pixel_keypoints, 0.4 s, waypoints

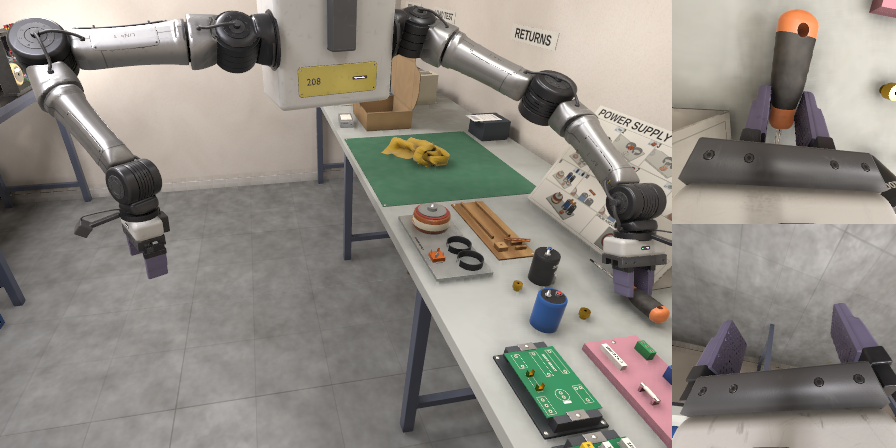R -389 72 874, -6 88 47, -64 -40 65, 94. L 592 129 844, 5 99 12, -99 7 -12, 29. Base. Camera 1429, 0 -85 -52

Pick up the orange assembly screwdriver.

R351454480376538518346527455 L780450510770538478789541469 B500500500
